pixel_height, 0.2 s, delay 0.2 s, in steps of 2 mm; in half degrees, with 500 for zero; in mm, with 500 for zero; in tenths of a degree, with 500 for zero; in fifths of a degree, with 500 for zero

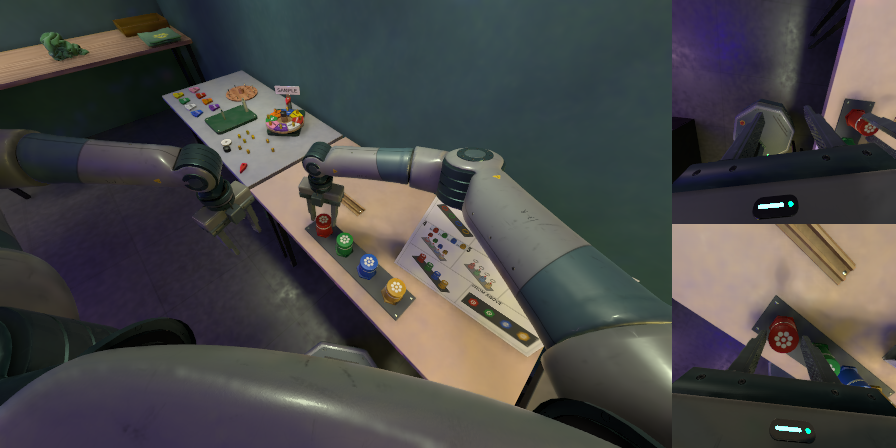R -42 637 463, 0 100 0, 95 0 -31, 64. L -255 546 329, 1 100 0, 53 -1 85, 74. Base. Head 10 55. Camera 1519, 0 82 57, 100 0 0

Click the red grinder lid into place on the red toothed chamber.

R323216448500500500500 L245238486500500500500 B500500500
